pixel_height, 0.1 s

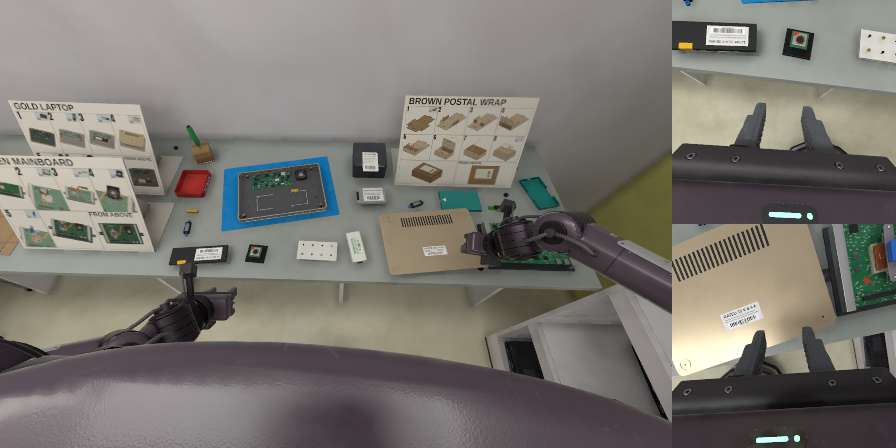R 367 676 334, 5 93 35, 99 1 -17, 40. L -276 674 218, 0 83 56, 100 0 0, 40. Base. Camera 813, 0 85 52, 100 0 0

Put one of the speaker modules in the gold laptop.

R474249136498503500500 L222292139500500500500 B500500500
